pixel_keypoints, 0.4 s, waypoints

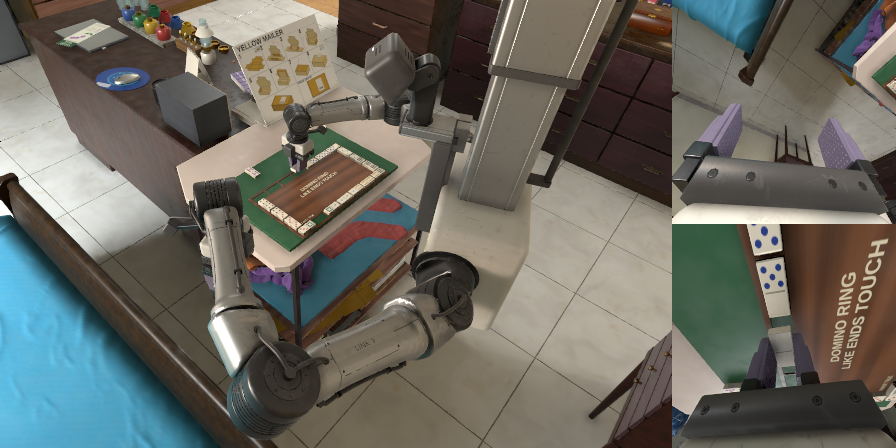R -124 -199 1523, -3 70 72, 77 47 -42, 23. L -202 81 896, -3 69 72, 31 -68 67, 94. Base. Camera 1010, 3 -69 -72

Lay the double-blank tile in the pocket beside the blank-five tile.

R462365502459407501465413503 L387497500 B500500500
